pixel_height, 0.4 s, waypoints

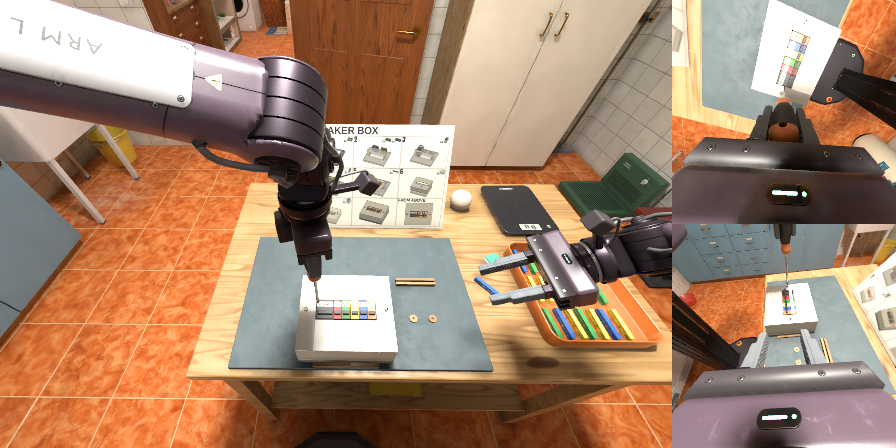R 264 419 244, -86 51 2, 2 -1 100, 46. L -39 387 269, 0 100 0, 22 0 -98, 33. Base. Camera 651, 0 74 67, 100 0 0

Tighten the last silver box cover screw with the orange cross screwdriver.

R491283232500500500500 L326260263500427500468 B500500500
